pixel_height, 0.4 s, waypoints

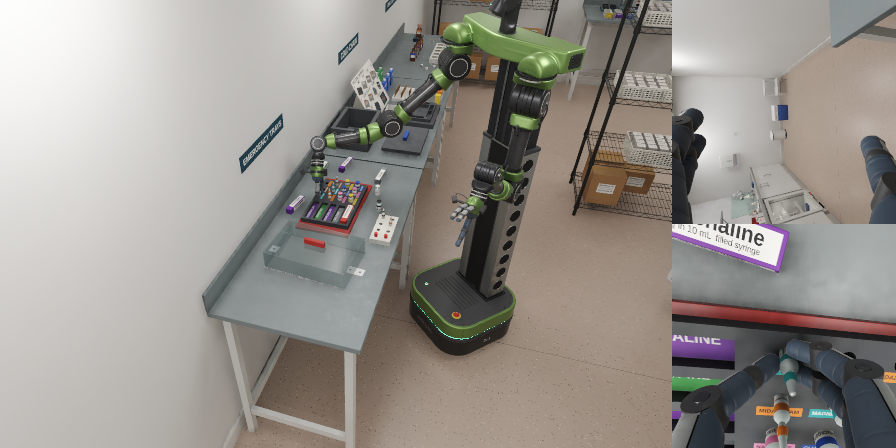R -107 1309 1953, 2 100 5, 10 -5 99, 5, tips 0 -11 145, 12 11 146, -12 12 147. L 398 1046 1315, -58 33 -74, 22 94 24, 126, tips 0 75 145, 12 -74 147, -12 -74 147. Base. Camera 1364, -1 61 79, 100 2 0

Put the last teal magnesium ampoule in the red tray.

R318185090500500500512t500494500i500507500m500506500 L457229318 B500500500
